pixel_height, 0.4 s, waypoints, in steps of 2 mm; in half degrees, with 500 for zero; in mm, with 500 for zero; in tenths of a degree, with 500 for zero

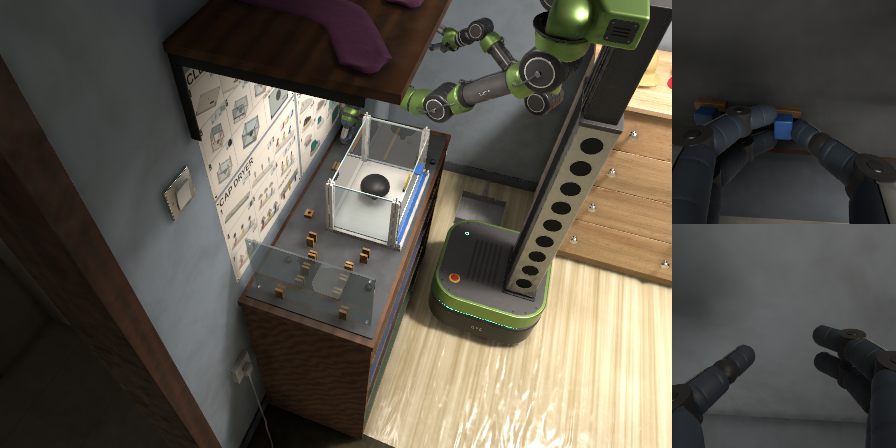R 338 1047 1871, -88 3 46, -9 -99 -10, 46, tips 0 -32 145, 12 31 147, -12 31 146. L 31 1272 1505, -14 99 5, -35 0 -94, 9, tips 0 13 144, 12 -14 146, -12 -12 146. Base. Camera 2105, 0 76 65, 100 0 0

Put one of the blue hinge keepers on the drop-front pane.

R422033529500500500499t500500500i500501500m500500500 L347128433500504500491t500492496i500508498m500508496 B500500500
